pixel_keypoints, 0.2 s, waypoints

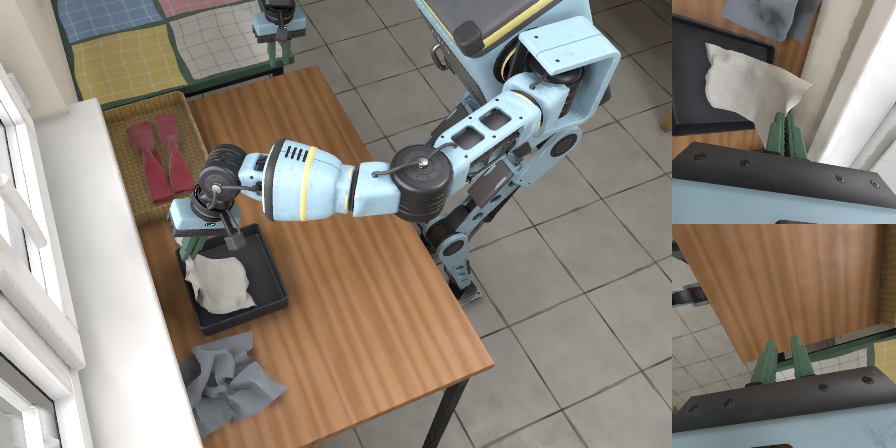R -134 -386 1501, -8 59 80, -94 23 -26, 20. L -266 51 1152, -43 64 64, -82 3 -57, 3. Base. Camera 1148, 0 -56 -83

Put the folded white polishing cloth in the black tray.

R443189500 L378483514353548513362547511
